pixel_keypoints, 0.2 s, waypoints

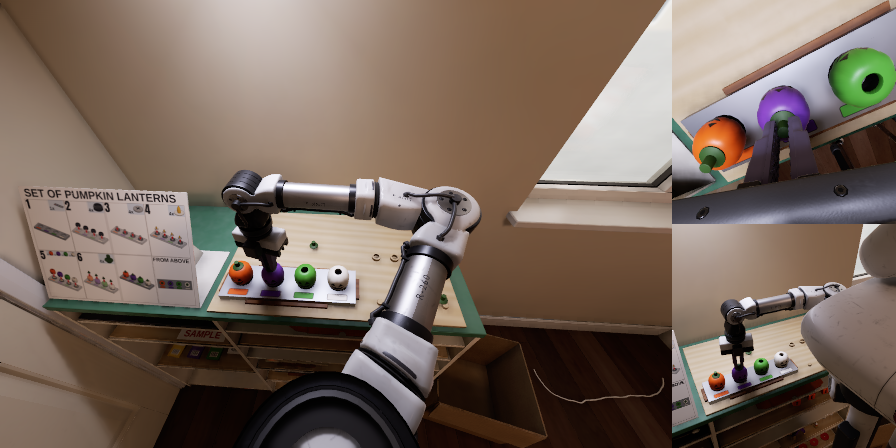R -171 102 582, 1 73 68, 95 20 -22, 11. Base. Camera 1450, 0 -73 -68

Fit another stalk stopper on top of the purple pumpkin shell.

R422509501426556503440561499 B500500500
